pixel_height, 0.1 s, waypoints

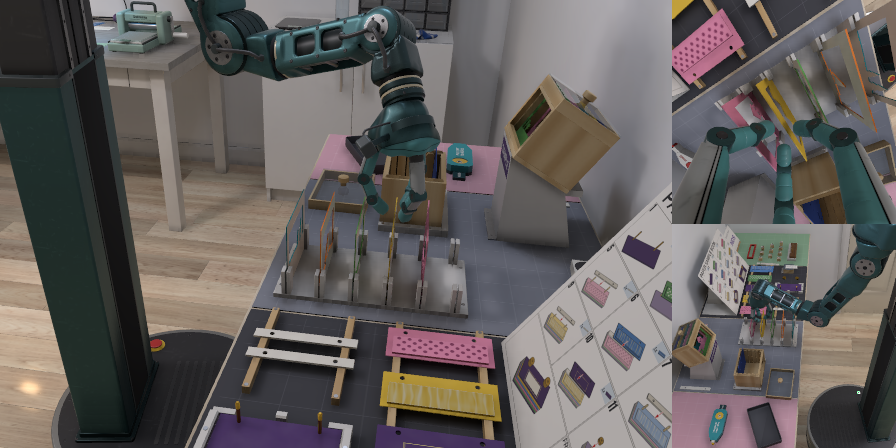R 102 401 780, 0 100 0, -37 0 93, 26, tips 0 -22 152, 18 11 152, -18 11 152. Base. Camera 535, 1 49 87, 100 -3 0

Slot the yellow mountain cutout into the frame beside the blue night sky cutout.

R397206133500500500501t500500500i501500500m500500500 B500500499
